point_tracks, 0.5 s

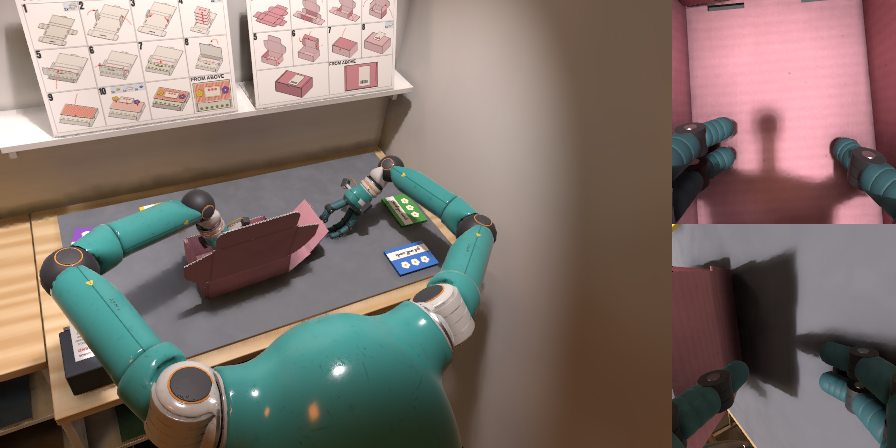R -24 9 1397, -73 67 11, 45 36 82, 49, tips 0 -34 146, 12 33 146, -12 33 147. L -257 95 1293, 18 57 80, 38 71 -59, 70, tips 0 44 145, 12 -43 147, -12 -43 146. Base. Camera 1024, 13 -71 -69
0: (358.6, 196.7, 1.383)
1: (320.1, 221.8, 1.369)
2: (332.0, 230.7, 1.426)
3: (0.000, -0.034, 0.146)
4: (0.012, 0.033, 0.146)
5: (-0.012, 0.033, 0.147)
10: (216.2, 234.3, 1.197)
11: (238.2, 274.3, 1.266)
12: (228.8, 247.5, 1.319)
13: (0.000, 0.044, 0.145)
14: (0.012, -0.043, 0.147)
15: (-0.012, -0.043, 0.146)
base: (0.000, 0.000, 0.000)

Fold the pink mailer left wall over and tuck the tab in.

0: (347.0, 188.4, 1.335)
1: (306.1, 213.9, 1.318)
2: (321.1, 224.6, 1.382)
3: (0.000, -0.039, 0.146)
4: (0.012, 0.038, 0.146)
5: (-0.012, 0.038, 0.147)
10: (216.2, 237.8, 1.204)
11: (238.2, 278.4, 1.272)
12: (228.2, 250.0, 1.329)
13: (0.000, 0.047, 0.146)
15: (-0.012, -0.048, 0.147)
